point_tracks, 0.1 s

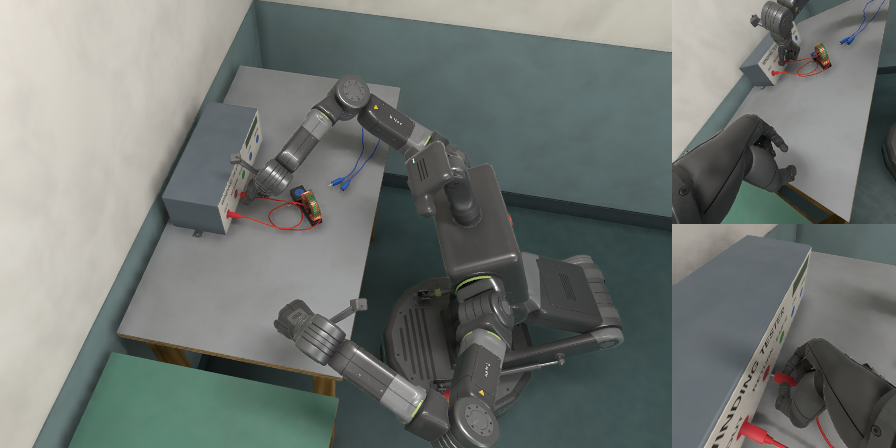R -246 -70 1518, -53 58 61, 16 -64 75, 1, tips 15 35 105, 18 57 108, 6 45 62, -10 42 56, -22 42 51. L -64 229 1201, 7 52 85, 60 66 -45, 12, tips 15 -28 124, 15 -66 126, 6 -44 74, -10 -40 66, -21 -39 60. Base. Camera 2056, 1 -58 -82
0: (264.9, 169.0, 1.445)
1: (243.8, 199.6, 1.510)
2: (245.9, 195.0, 1.526)
3: (0.015, 0.035, 0.105)
4: (0.018, 0.057, 0.108)
5: (0.006, 0.045, 0.062)
6: (-0.010, 0.042, 0.056)
7: (-0.022, 0.042, 0.051)
10: (298.2, 307.2, 1.098)
11: (309.7, 334.3, 1.193)
12: (301.1, 323.2, 1.208)
13: (0.015, -0.028, 0.124)
14: (0.015, -0.066, 0.126)
15: (0.006, -0.044, 0.074)
16: (-0.010, -0.040, 0.066)
17: (-0.021, -0.039, 0.060)
base: (0.000, 0.000, 0.000)

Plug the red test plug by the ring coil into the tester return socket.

0: (265.0, 169.4, 1.446)
1: (243.7, 199.8, 1.511)
2: (245.8, 195.4, 1.526)
3: (0.019, 0.048, 0.099)
4: (0.021, 0.043, 0.099)
5: (0.006, 0.044, 0.063)
6: (-0.011, 0.043, 0.056)
7: (-0.021, 0.042, 0.051)
10: (297.0, 307.4, 1.100)
11: (308.7, 334.4, 1.195)
12: (300.2, 323.4, 1.209)
17: (-0.021, -0.040, 0.059)
